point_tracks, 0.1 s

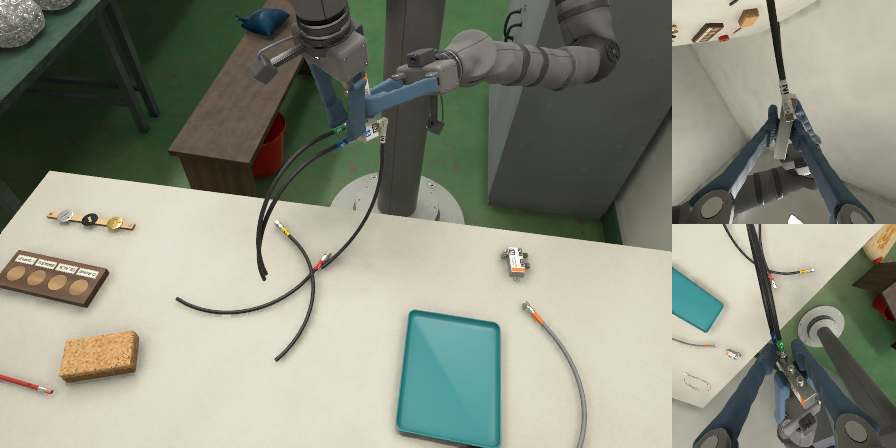R 16 -151 728, 17 52 84, -65 -58 49, 24. L 44 -181 741, -76 44 -47, 60 22 -77, 16. Camera 753, -4 -62 -78
0: (331.2, 56.9, 0.628)
1: (355.2, 129.0, 0.717)
2: (336.0, 114.9, 0.739)
10: (417.9, 80.3, 0.798)
11: (371.7, 104.3, 0.727)
12: (356.2, 103.5, 0.755)

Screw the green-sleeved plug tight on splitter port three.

0: (329.6, 48.1, 0.616)
1: (354.1, 122.4, 0.706)
2: (334.6, 108.3, 0.727)
10: (417.9, 80.0, 0.798)
11: (368.2, 103.6, 0.733)
12: (359.6, 103.2, 0.749)
